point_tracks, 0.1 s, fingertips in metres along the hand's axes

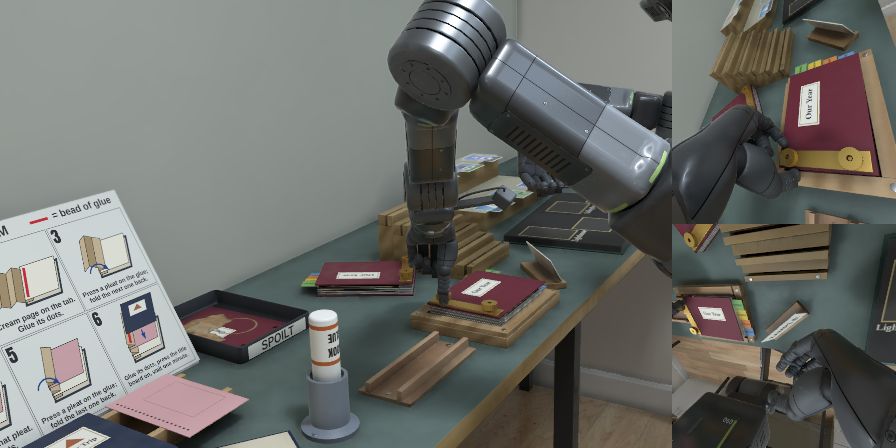R 384 -91 1434, 16 37 -92, -8 93 36, 26, tips 16 26 125, 21 67 126, 4 67 125, -12 68 121, -27 69 110. L 167 105 1232, 5 96 26, -12 27 -96, 19, tips 15 -23 124, 15 -71 126, 6 -44 74, -10 -40 66, -22 -39 60. Base. Camera 495, -6 -96 -26
0: (521.6, 153.7, 1.544)
1: (548.9, 160.5, 1.426)
2: (544.4, 184.8, 1.442)
3 thumb: (0.016, 0.026, 0.125)
4 index: (0.021, 0.067, 0.126)
5 middle: (0.004, 0.067, 0.125)
6 ring: (-0.012, 0.068, 0.121)
7 little: (-0.027, 0.069, 0.110)
10: (440.9, 216.1, 1.200)
11: (442.6, 295.0, 1.213)
12: (442.3, 286.2, 1.250)
13 thumb: (0.015, -0.023, 0.124)
14 index: (0.015, -0.071, 0.126)
15 middle: (0.006, -0.044, 0.074)
16 ring: (-0.010, -0.040, 0.066)
17 little: (-0.022, -0.039, 0.060)
base: (0.000, 0.000, 0.000)

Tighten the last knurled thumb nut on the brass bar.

0: (521.4, 153.9, 1.544)
1: (548.7, 160.7, 1.426)
2: (544.2, 184.9, 1.442)
4 index: (0.021, 0.067, 0.125)
6 ring: (-0.012, 0.067, 0.121)
7 little: (-0.027, 0.070, 0.110)
10: (440.3, 216.2, 1.199)
11: (444.3, 295.0, 1.212)
12: (440.9, 286.2, 1.250)
14 index: (0.015, -0.070, 0.126)
17 little: (-0.021, -0.039, 0.060)
